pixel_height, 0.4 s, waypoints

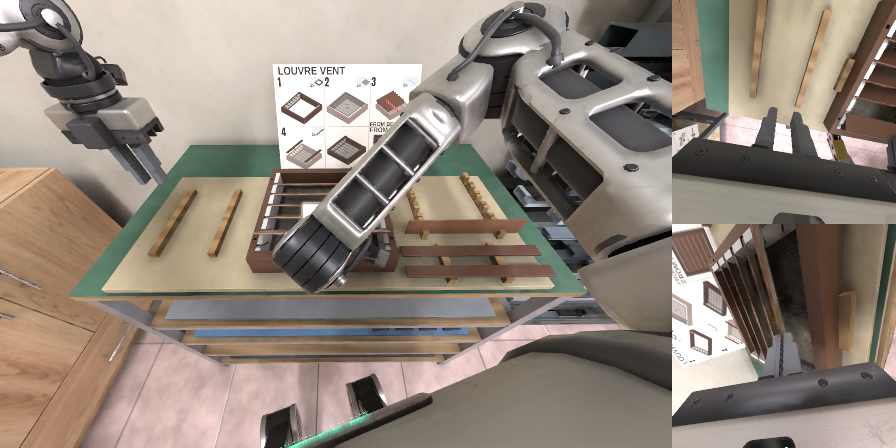R -26 338 275, -1 71 71, 1 71 -71, 2. L -327 241 326, 0 100 0, 100 0 1, 20. Base. Head -17 49. Camera 441, 0 75 66, 100 0 0

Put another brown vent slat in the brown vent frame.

R322230078500500500498 L150175200 B500500500
